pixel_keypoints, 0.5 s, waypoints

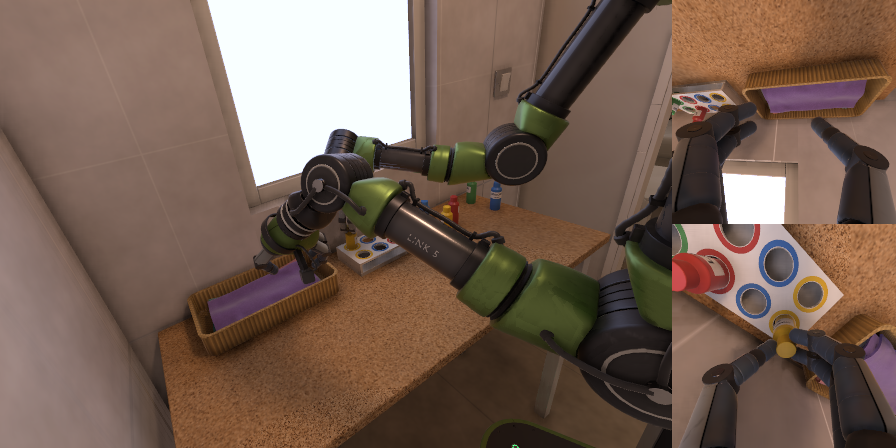R 39 6 885, 5 90 44, -23 44 -87, 11, tips 0 -14 144, 12 14 146, -12 13 146. L -78 72 600, -6 49 87, -95 25 -20, 60, tips 0 39 146, 12 -38 147, -12 -38 147. Base. Camera 517, -13 -88 -45

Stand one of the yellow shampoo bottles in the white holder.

R512440500514497504512506496t500495500i500505500m500505500 L453512501434566499479548501t500500500i500500500m500500500 B500500500
